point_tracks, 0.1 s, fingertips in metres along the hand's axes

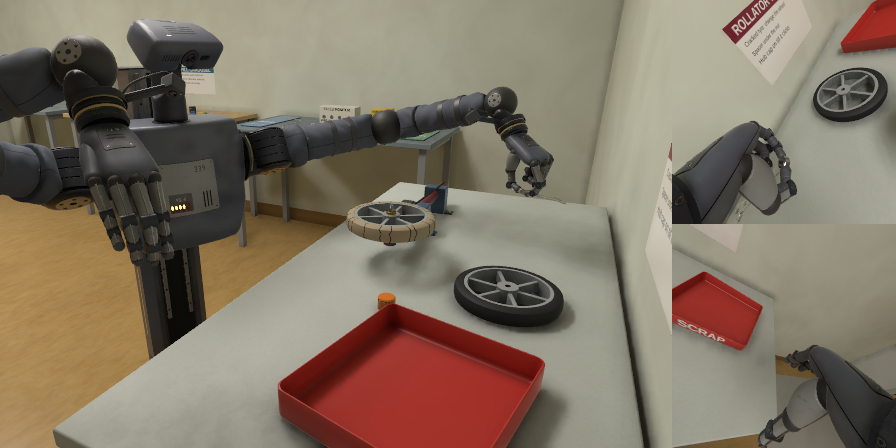R -233 14 575, 0 94 34, 61 27 -74, 96, tips 15 -12 123, 21 106 124, 4 106 125, -13 107 122, -28 104 102. L 414 -62 1037, 1 96 29, -46 -26 85, 4, tips 19 -33 105, 18 -60 109, 7 -45 63, -10 -43 56, -22 -42 51. Base. Camera 434, 0 -94 -35
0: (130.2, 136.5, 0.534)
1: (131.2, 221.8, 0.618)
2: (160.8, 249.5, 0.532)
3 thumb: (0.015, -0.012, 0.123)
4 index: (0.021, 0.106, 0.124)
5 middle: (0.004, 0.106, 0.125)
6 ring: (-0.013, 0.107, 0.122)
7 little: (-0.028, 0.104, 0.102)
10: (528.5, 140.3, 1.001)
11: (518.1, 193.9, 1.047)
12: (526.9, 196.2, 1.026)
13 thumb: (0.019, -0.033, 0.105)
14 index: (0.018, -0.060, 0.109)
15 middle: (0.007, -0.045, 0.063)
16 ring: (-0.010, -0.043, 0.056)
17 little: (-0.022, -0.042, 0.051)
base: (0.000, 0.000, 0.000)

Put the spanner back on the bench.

0: (130.0, 136.7, 0.534)
1: (131.0, 221.9, 0.618)
2: (160.6, 249.7, 0.532)
10: (548.1, 145.5, 1.011)
11: (538.2, 198.5, 1.056)
12: (546.7, 200.1, 1.041)
13 thumb: (0.020, -0.052, 0.095)
14 index: (0.023, -0.037, 0.091)
15 middle: (0.007, -0.044, 0.063)
16 ring: (-0.011, -0.043, 0.056)
base: (0.000, 0.000, 0.001)
